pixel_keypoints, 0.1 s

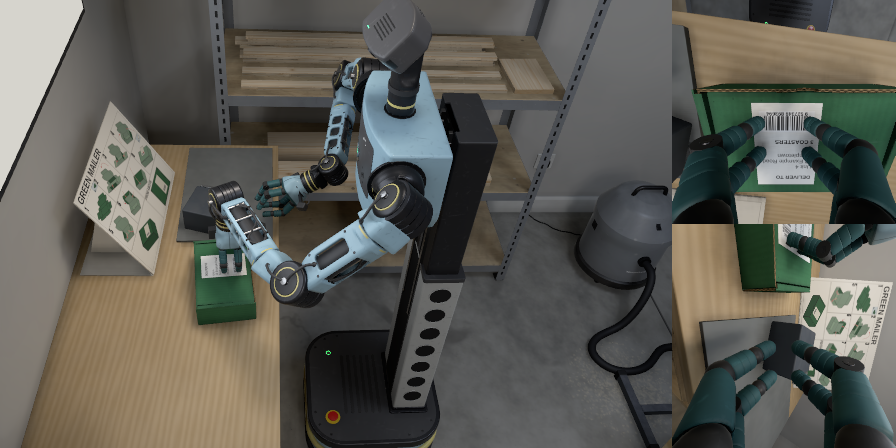R -202 -52 1762, -88 43 21, -44 -57 -69, 15, tips 18 -16 131, 19 15 131, -19 16 131, -19 -16 131. L -273 94 1648, -7 71 70, 18 70 -69, 39, tips 18 28 131, 19 -27 131, -19 -27 131, -19 28 131. Base. Camera 1324, 6 -71 -70

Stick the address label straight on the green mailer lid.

R464442500429475498425466502t500500500i500500500m500500500r500499499 L391502492395562494394540491t500500500i500500500m500499501r500500500 B500500500
